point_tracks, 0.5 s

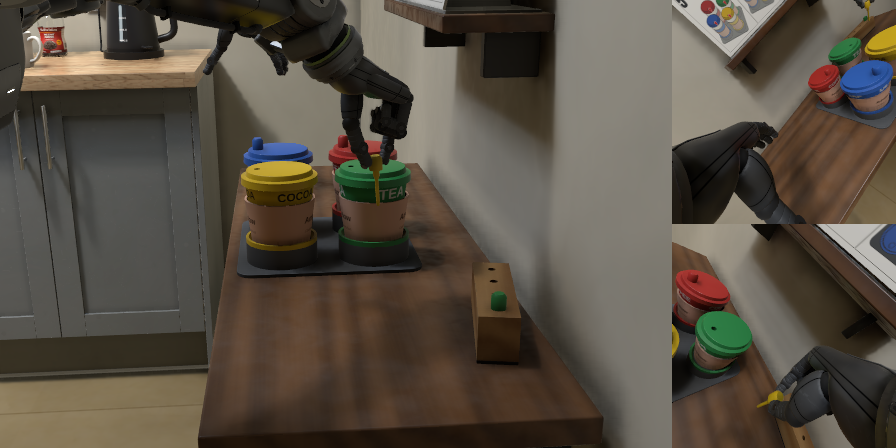R 45 -75 902, 7 95 32, 87 -21 45, 5, tips 13 26 104, 13 48 106, 5 38 52, -8 35 47, -18 35 42. L -151 -248 1354, 2 95 30, -98 -4 18, 81, tips 13 23 96, 18 -102 96, 3 -102 97, -11 -102 95, -23 -97 78. Base. Camera 370, -1 -95 -30
0: (370.3, 43.8, 0.864)
1: (366.5, 156.6, 0.896)
2: (385.6, 152.7, 0.907)
3: (0.013, 0.026, 0.104)
4: (0.013, 0.048, 0.106)
5: (0.005, 0.038, 0.052)
6: (-0.008, 0.035, 0.047)
7: (-0.018, 0.035, 0.042)
10: (239.6, -2.5, 1.318)
11: (214.2, 72.6, 1.363)
12: (272.9, 73.0, 1.345)
13: (0.013, 0.023, 0.096)
14: (0.018, -0.102, 0.096)
15: (0.003, -0.102, 0.097)
16: (-0.011, -0.102, 0.095)
17: (-0.023, -0.097, 0.078)
base: (0.000, 0.000, 0.000)

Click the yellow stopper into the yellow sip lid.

0: (282.3, 16.2, 0.914)
1: (282.9, 123.7, 0.947)
2: (295.0, 120.5, 0.961)
3: (0.014, 0.038, 0.101)
4: (0.016, 0.035, 0.101)
6: (-0.008, 0.035, 0.048)
10: (239.7, -2.5, 1.318)
11: (214.3, 72.6, 1.363)
12: (273.0, 73.0, 1.345)
13: (0.012, 0.024, 0.095)
15: (0.003, -0.103, 0.097)
17: (-0.024, -0.099, 0.077)
